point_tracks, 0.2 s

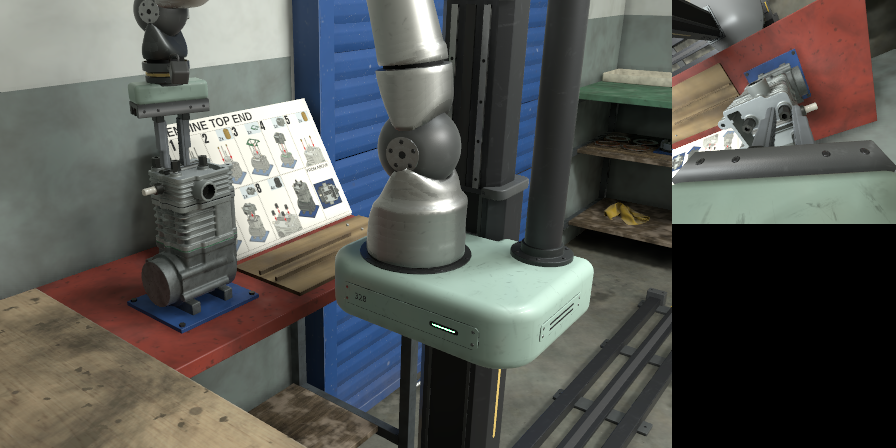R -255 -103 1044, 1 94 34, -86 18 -48, 20. Base. Camera 1273, -1 -94 -35
0: (166.6, 80.9, 1.003)
1: (186.2, 156.0, 1.054)
2: (161.4, 159.4, 1.034)
base: (0.000, 0.000, 0.000)

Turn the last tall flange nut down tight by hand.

0: (166.5, 80.9, 1.003)
1: (185.7, 155.7, 1.055)
2: (161.8, 159.7, 1.033)
